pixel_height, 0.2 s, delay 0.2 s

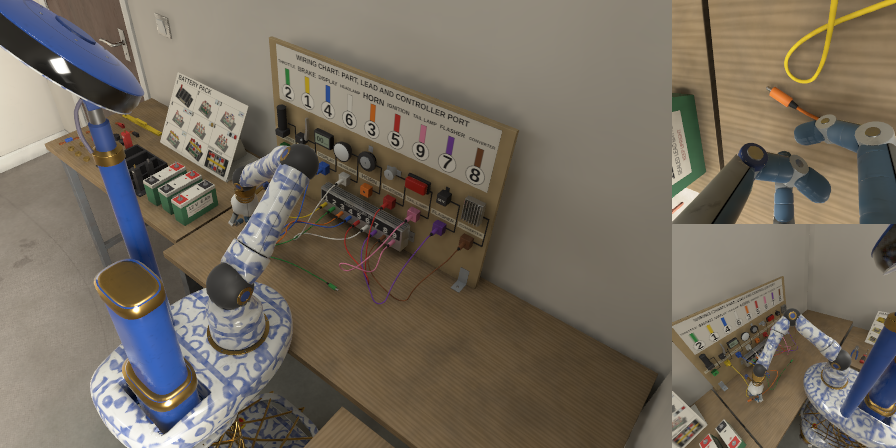R -298 1183 1370, -13 93 35, 30 38 -87, 29, tips 0 28 101, 17 9 132, -17 10 132. Base. Camera 1236, 0 66 75, 100 -1 0

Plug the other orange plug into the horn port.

R249218026511496503499t500500501i500500500m500500500 B500500500
